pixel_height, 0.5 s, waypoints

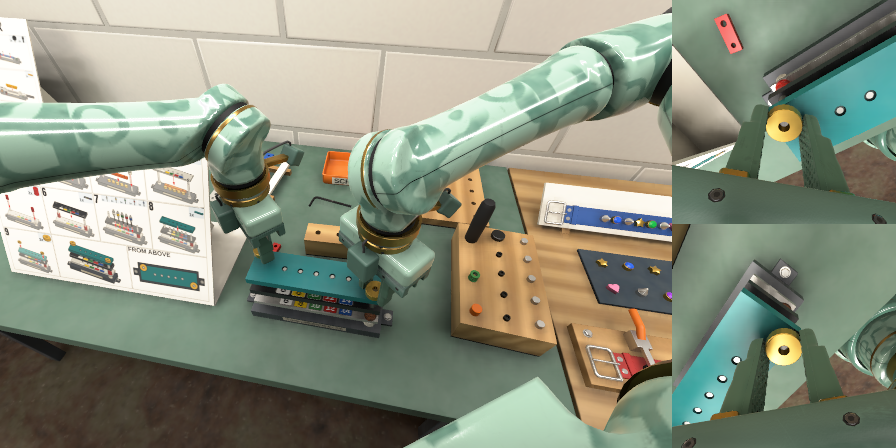R 56 394 226, 0 100 -2, 64 -1 -76, 27. L -117 394 298, 0 100 0, 57 0 -82, 27. Base. Head -22 49. Camera 524, 0 75 66, 100 0 0

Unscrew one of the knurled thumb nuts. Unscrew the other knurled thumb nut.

R374287130500378502510 L260246130501378500515 B500500500 E499500
